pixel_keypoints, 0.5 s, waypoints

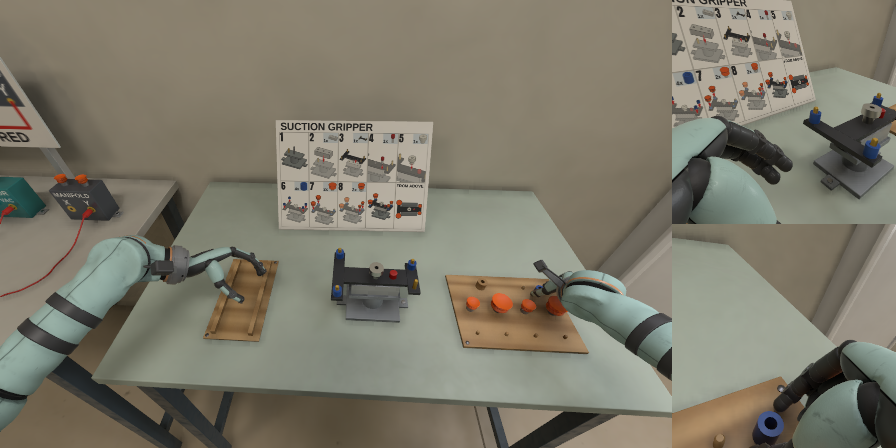R 478 151 721, -21 41 89, 87 -34 36, 19, tips 13 17 105, 13 61 106, 5 37 62. L -162 111 581, 70 67 22, -39 63 -68, 55, tips 12 -6 105, 18 -73 106, 3 -73 106. Base. Camera 627, 0 -73 -68

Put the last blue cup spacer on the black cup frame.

R750577502699600505706592499t500508500i500492500m501500500 L361523499401610500423565500t500500500i500500500m500500500 B500500500
